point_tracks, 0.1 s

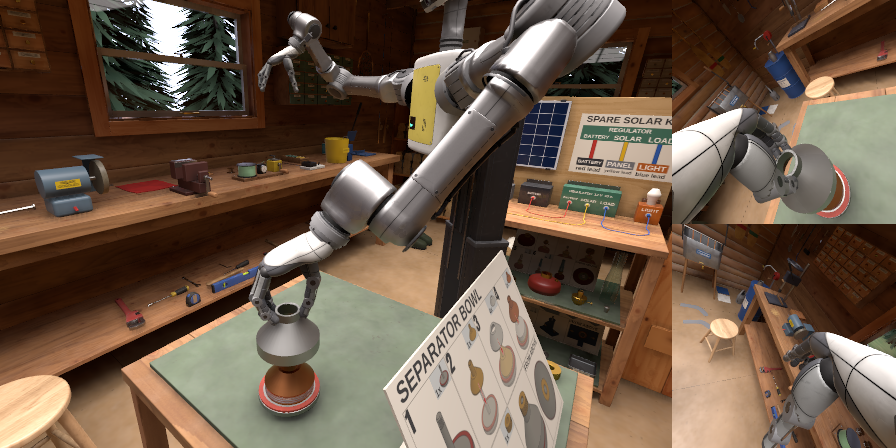R -208 -499 1268, -3 94 33, -99 1 -12, 104, tips 9 -10 133, 25 112 135, 7 113 135, -11 113 131. L -80 142 575, -3 95 32, 100 1 8, 34, tips 14 -26 134, 25 -76 135, 6 -75 136, -11 -71 131. Base. Camera 525, 2 -94 -33
0: (277.5, 51.2, 1.228)
1: (295.3, 88.0, 1.275)
2: (261.3, 86.8, 1.260)
3: (0.009, -0.010, 0.133)
4: (0.025, 0.112, 0.135)
5: (0.007, 0.113, 0.135)
6: (-0.011, 0.113, 0.131)
10: (286.3, 241.1, 0.537)
11: (303.4, 307.9, 0.577)
12: (270.8, 308.4, 0.572)
13: (0.014, -0.026, 0.134)
14: (0.025, -0.076, 0.135)
15: (0.006, -0.075, 0.136)
16: (-0.011, -0.071, 0.131)
base: (0.000, 0.000, 0.000)

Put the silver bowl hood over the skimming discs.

0: (277.5, 51.2, 1.228)
1: (295.4, 88.0, 1.276)
2: (261.3, 86.8, 1.261)
10: (287.2, 253.3, 0.545)
11: (299.5, 318.5, 0.584)
12: (276.2, 318.8, 0.581)
13: (0.015, -0.053, 0.126)
14: (0.023, -0.061, 0.131)
15: (0.006, -0.065, 0.132)
